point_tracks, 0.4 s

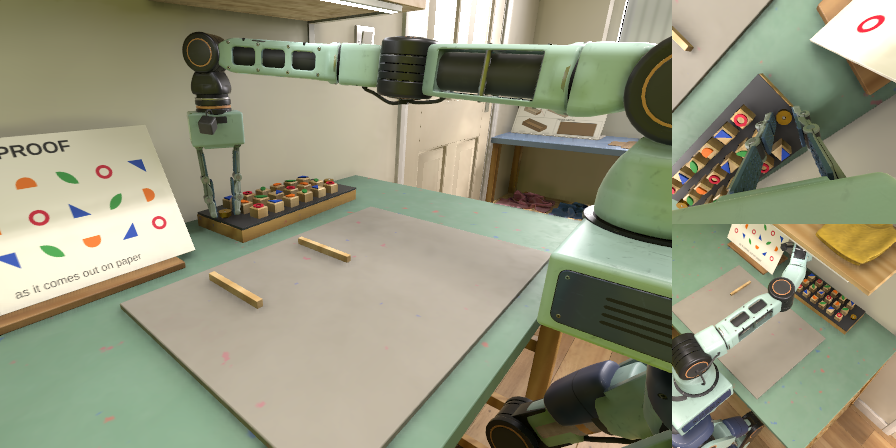R -226 -39 786, 0 94 35, -92 14 -36, 32. Base. Camera 301, 0 -93 -36
0: (216.8, 143.9, 0.744)
1: (236.2, 202.1, 0.796)
2: (210.0, 205.2, 0.777)
base: (0.000, 0.000, 0.000)

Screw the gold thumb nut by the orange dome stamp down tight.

0: (216.6, 144.2, 0.744)
1: (230.6, 200.3, 0.809)
2: (215.5, 207.7, 0.763)
